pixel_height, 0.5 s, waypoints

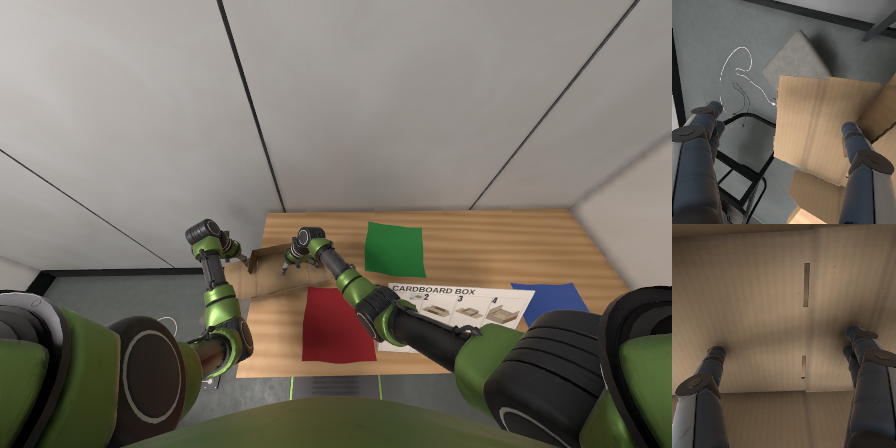R -151 891 381, 0 100 0, 96 -1 27, 126, tips 0 -75 145, 12 74 146, -12 74 146. L -435 836 370, -36 93 -8, 90 37 21, 126, tips 0 75 145, 12 -74 147, -12 -74 146. Base. Camera 907, 0 83 56, 100 0 0

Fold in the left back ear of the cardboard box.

R300269002499500499490t500503501i500495502m500495502 L231264070500500500500t500502499i500500500m500501501 B501500500
